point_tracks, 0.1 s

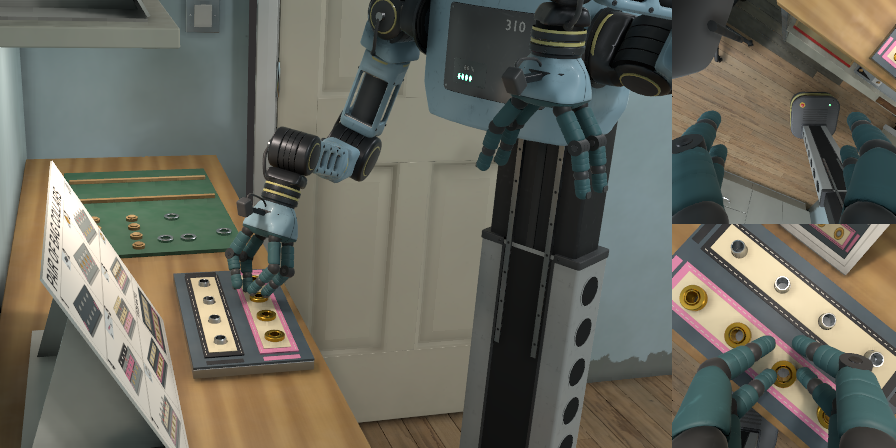R -131 96 1427, -30 95 -2, -81 -24 53, 14, tips 19 -15 131, 19 15 131, -19 20 133, -19 -15 131. L 236 -62 1047, -5 94 34, -71 -27 64, 112, tips 19 66 131, 19 -66 131, -19 -66 131, -19 66 131. Base. Camera 1494, 5 -94 -34
0: (274.6, 211.0, 1.429)
1: (260.2, 286.9, 1.418)
2: (243.5, 280.8, 1.436)
3: (0.019, -0.015, 0.131)
4: (0.019, 0.015, 0.131)
5: (-0.019, 0.020, 0.133)
6: (-0.019, -0.015, 0.131)
10: (553.4, 65.3, 1.005)
11: (492.4, 156.3, 1.089)
12: (590.8, 183.1, 1.004)
13: (0.019, 0.066, 0.131)
14: (0.019, -0.066, 0.131)
15: (-0.019, -0.066, 0.131)
16: (-0.019, 0.066, 0.131)
base: (0.000, 0.000, 0.000)

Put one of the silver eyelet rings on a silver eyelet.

0: (274.8, 206.7, 1.429)
1: (261.0, 282.7, 1.416)
2: (244.3, 277.0, 1.435)
3: (0.019, -0.014, 0.131)
5: (-0.019, 0.016, 0.131)
6: (-0.019, -0.016, 0.131)
10: (553.6, 65.0, 1.006)
11: (492.7, 156.1, 1.089)
12: (591.1, 182.8, 1.005)
